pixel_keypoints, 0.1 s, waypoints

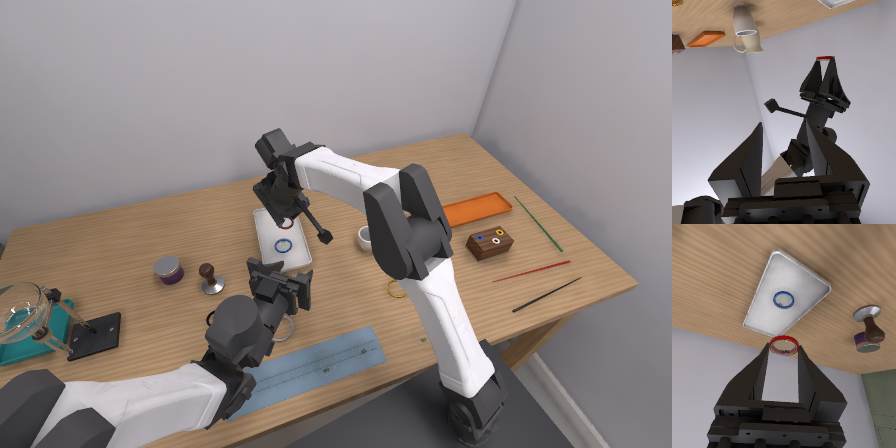R -120 -8 813, -34 25 90, -75 50 -43, 39. L -78 91 649, 32 -69 64, -95 -27 18, 58. Camera 747, 0 -69 -73

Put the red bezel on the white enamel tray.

R461495568461510556444525562 L431651500440559499478578500
